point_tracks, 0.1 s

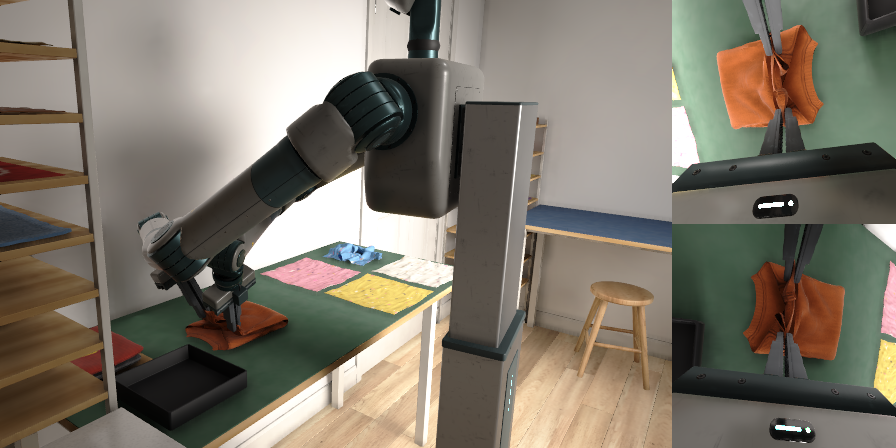R -259 254 1324, -7 73 68, 59 -52 62, 4. L -354 233 1396, 37 85 37, -59 52 -62, 6. Base. Camera 1396, 2 -97 -24
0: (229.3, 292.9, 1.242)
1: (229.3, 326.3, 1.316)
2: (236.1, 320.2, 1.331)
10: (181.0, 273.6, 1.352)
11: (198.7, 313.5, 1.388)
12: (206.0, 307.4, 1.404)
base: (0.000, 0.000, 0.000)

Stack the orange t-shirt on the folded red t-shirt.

0: (228.5, 294.6, 1.240)
1: (229.2, 327.2, 1.316)
2: (234.8, 322.1, 1.328)
10: (180.1, 274.9, 1.352)
11: (197.9, 314.7, 1.388)
12: (205.2, 308.6, 1.404)
